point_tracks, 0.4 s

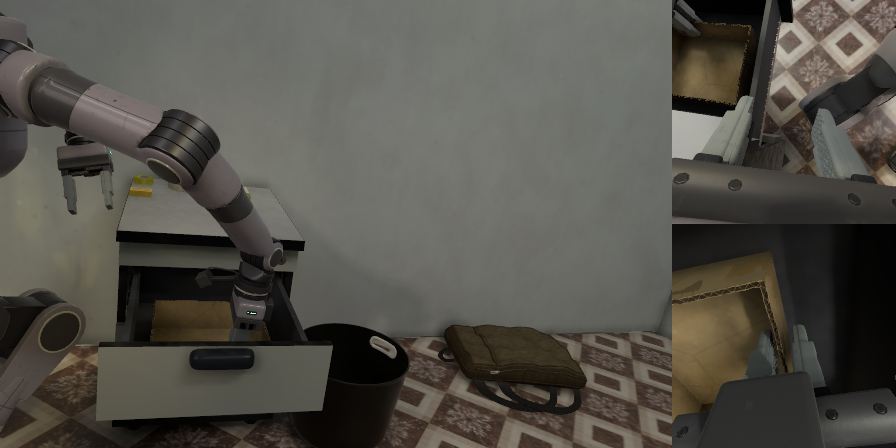R -192 242 1013, -28 93 25, 26 32 -91, 18. L -488 -39 1060, 21 95 -24, -96 15 -24, 57. Camera 919, 15 -95 -27
0: (249.2, 293.7, 0.983)
1: (233.2, 345.0, 1.030)
2: (235.1, 355.7, 0.996)
10: (83.6, 148.4, 1.088)
11: (68.7, 206.4, 1.051)
12: (110.0, 200.7, 1.069)

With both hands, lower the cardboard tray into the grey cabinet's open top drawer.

0: (249.7, 292.0, 0.982)
1: (233.4, 343.3, 1.029)
2: (235.3, 354.3, 0.994)
10: (83.6, 148.5, 1.088)
11: (68.8, 206.4, 1.051)
12: (110.1, 200.8, 1.069)
